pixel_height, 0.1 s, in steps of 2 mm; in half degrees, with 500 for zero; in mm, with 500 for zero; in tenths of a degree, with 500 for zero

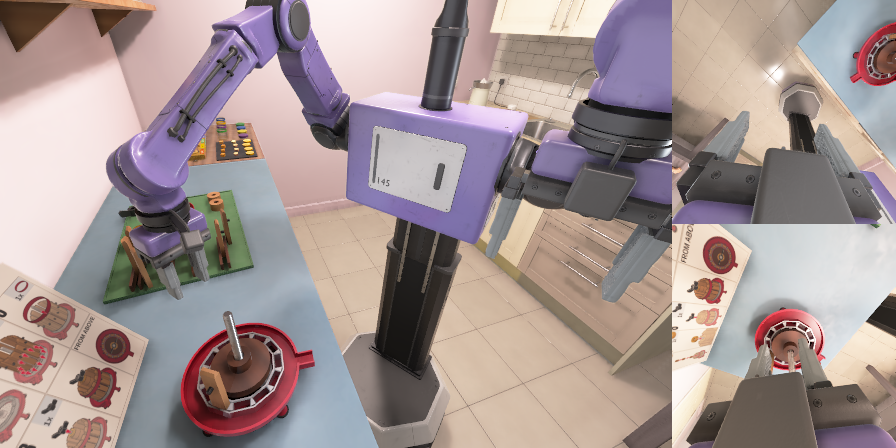R -247 376 376, 0 100 -1, 55 1 83, 40. L 223 201 235, 0 100 0, -81 0 58, 94. Base. Camera 1468, 1 56 83, 100 -2 0

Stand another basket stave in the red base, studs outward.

R185260540501515500500 L549261633500500500500 B500500500
